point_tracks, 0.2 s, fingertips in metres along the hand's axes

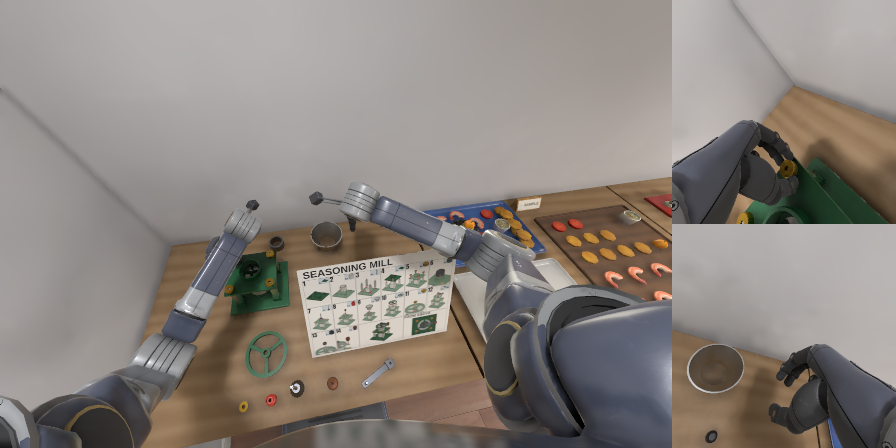R 55 -7 689, 0 62 79, 20 -77 60, 32, tips 15 23 124, 24 70 125, 6 70 126, -10 40 66, -21 39 59. L -328 108 710, 0 62 79, 99 12 -9, 20, tips 15 -28 125, 24 -63 126, 6 -64 125, -10 -41 66, -21 -39 60. Base. Camera 761, 0 -62 -79
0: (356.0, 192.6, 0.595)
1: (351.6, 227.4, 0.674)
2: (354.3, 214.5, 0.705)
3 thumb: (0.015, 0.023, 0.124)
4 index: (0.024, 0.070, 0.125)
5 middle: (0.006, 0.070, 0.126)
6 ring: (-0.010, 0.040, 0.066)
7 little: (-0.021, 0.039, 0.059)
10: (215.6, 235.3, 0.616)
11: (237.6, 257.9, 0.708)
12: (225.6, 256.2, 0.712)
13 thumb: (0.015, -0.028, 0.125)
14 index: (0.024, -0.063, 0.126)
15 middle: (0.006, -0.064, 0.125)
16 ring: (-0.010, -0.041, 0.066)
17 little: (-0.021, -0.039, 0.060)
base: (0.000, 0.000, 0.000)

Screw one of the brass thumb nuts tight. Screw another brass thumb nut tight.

0: (355.9, 192.5, 0.595)
1: (351.6, 227.3, 0.674)
2: (354.2, 214.5, 0.705)
4 index: (0.024, 0.071, 0.125)
10: (215.4, 235.4, 0.616)
11: (235.0, 257.7, 0.709)
12: (227.6, 256.5, 0.712)
13 thumb: (0.015, -0.027, 0.125)
14 index: (0.024, -0.062, 0.126)
15 middle: (0.006, -0.060, 0.125)
